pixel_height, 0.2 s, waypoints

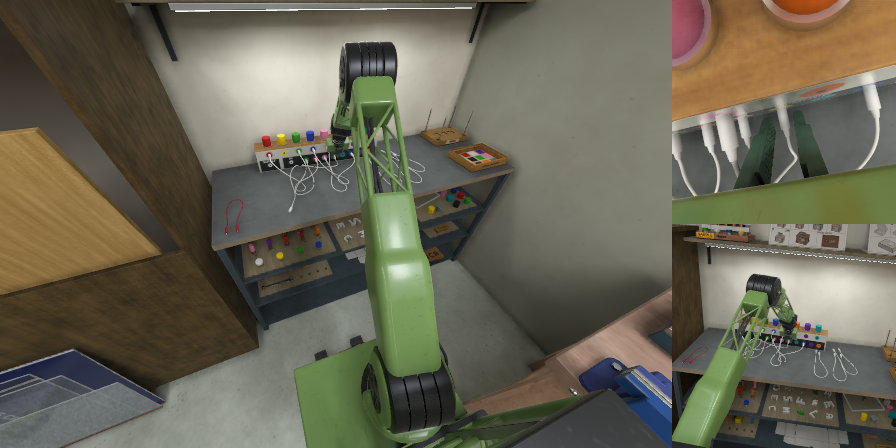R -7 607 1126, -13 88 45, 96 0 28, 24. Base. Camera 647, 0 71 71, 100 0 0

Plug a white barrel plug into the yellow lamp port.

R335152075499494497500 B500500500
